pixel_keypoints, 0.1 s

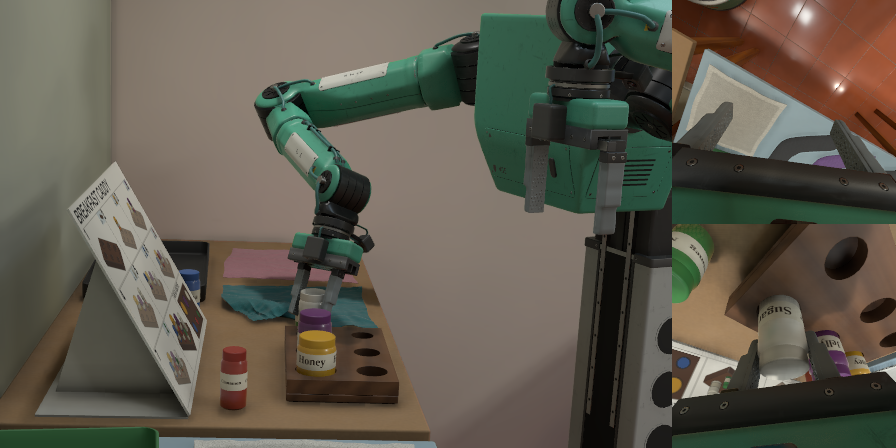R -42 140 1719, -26 95 -19, 85 14 -51, 47. L 246 -13 1120, -4 98 19, 42 19 -89, 110. Base. Camera 547, 4 -98 -19

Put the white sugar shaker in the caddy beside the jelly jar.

R493523500453621502493634498 L739311500769497500694464500 B500500500
